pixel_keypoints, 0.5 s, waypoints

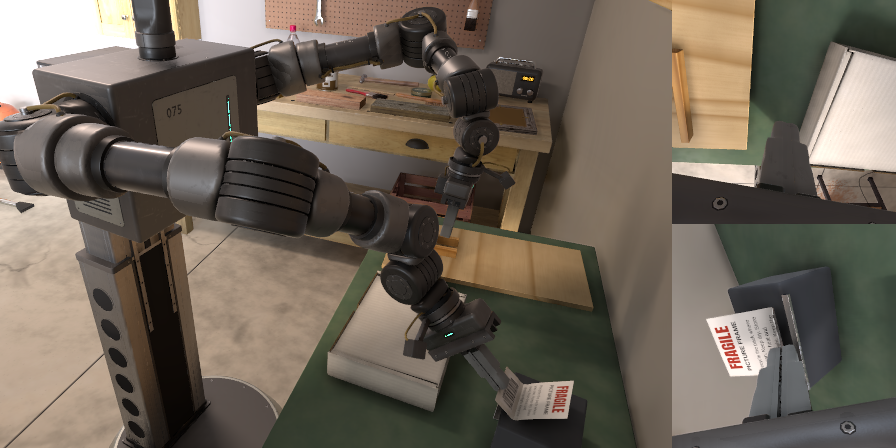R 244 234 733, 63 78 3, -60 47 65, 0. L 230 14 1014, -17 89 41, -37 33 -87, 0. Base. Camera 1525, 4 -86 -50

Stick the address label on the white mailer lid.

R612631492665721496656725492 L625428500608511500610506500 B500500500
